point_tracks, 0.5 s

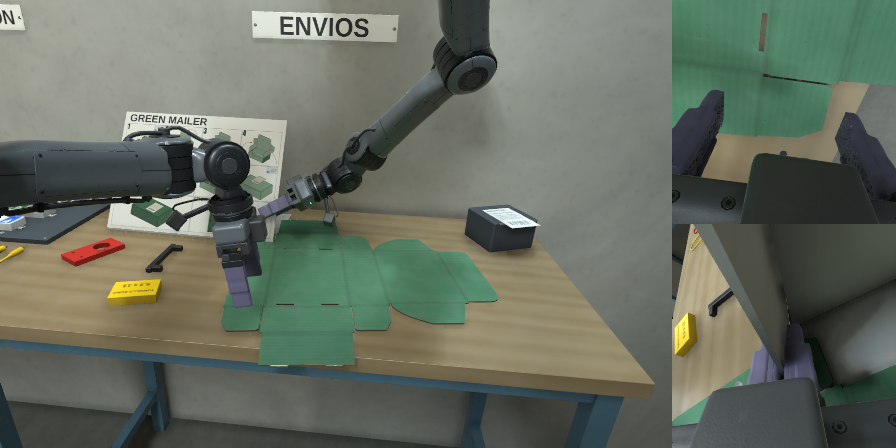R -168 -26 1016, -90 43 2, 9 14 99, 7. L -148 100 720, 12 93 36, 2 36 -93, 94. Base. Camera 435, 3 -92 -38
0: (310.0, 190.3, 1.014)
1: (263.1, 211.1, 1.003)
2: (266.0, 212.9, 1.030)
10: (232.8, 216.1, 0.677)
11: (240.7, 300.1, 0.667)
12: (252.6, 267.2, 0.773)
base: (0.000, 0.000, 0.000)

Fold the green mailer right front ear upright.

0: (309.7, 194.8, 0.990)
1: (261.7, 215.3, 0.983)
2: (264.0, 216.6, 1.004)
10: (202.4, 236.0, 0.612)
11: (229.7, 318.8, 0.642)
12: (244.0, 264.7, 0.729)
